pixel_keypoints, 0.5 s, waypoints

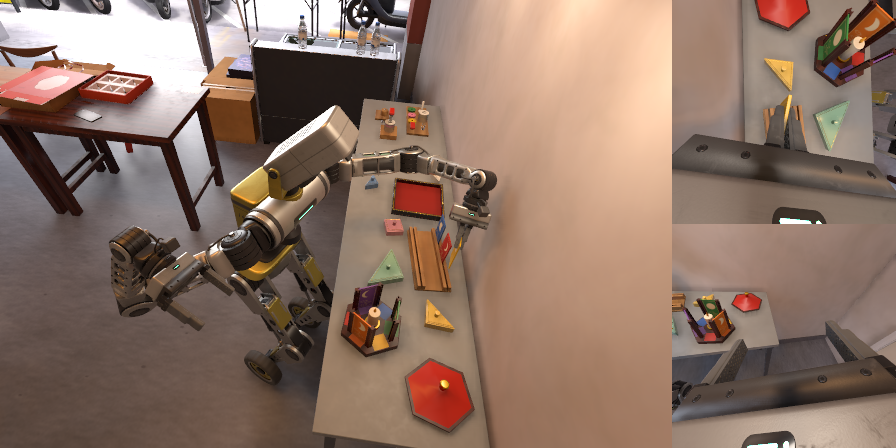R -253 169 747, 79 61 6, -23 38 -90, 110. L 384 64 1124, -24 93 29, -94 -30 19, 3. Base. Camera 1071, 4 -69 -72

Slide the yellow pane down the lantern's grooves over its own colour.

R331568500 L623495424601546434606550433 B500500500
